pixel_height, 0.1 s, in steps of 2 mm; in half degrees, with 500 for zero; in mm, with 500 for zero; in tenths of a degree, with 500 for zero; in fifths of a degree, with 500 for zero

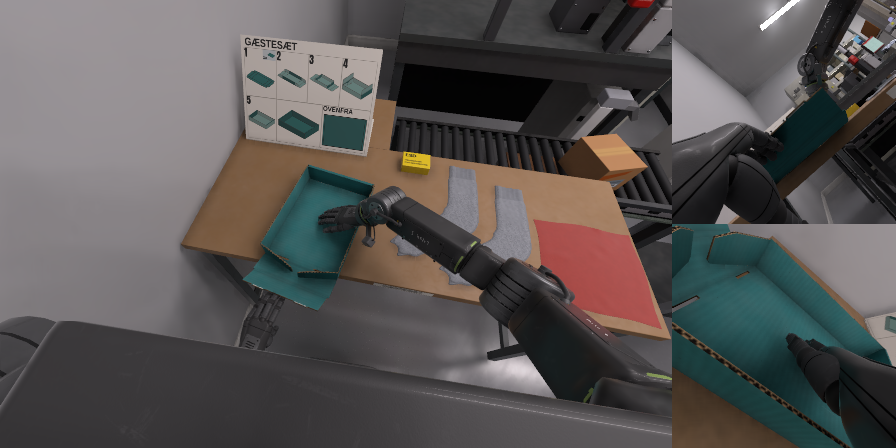R 32 676 375, 8 100 -3, -88 8 47, 25, tips 46 87 62, 22 120 81, 3 130 84, -15 122 81, -33 101 75. L -138 677 161, 27 61 74, -21 79 -58, 81, tips 12 11 103, 18 -89 104, 4 -87 106, -11 -90 103, -23 -85 87. Base. Head 8 59. Camera 1474, 0 86 52, 100 0 0

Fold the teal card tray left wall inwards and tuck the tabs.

R347235396497500496485t501500500i500500500m500485514r500500500l500500500 L277304413495500502500t500500501i500500500m500495499r500500500l499497498 B500500500
